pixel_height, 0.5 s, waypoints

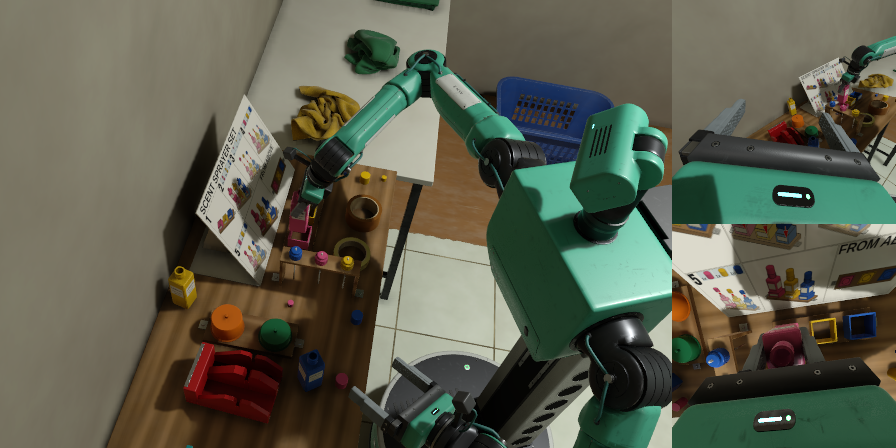R 20 1264 1025, -36 93 4, 14 1 99, 45. L 164 982 433, -72 13 69, 68 38 63, 110. Camera 1426, 7 79 61, 100 -9 0

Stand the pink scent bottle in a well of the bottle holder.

R297206154500502500490 L378379444
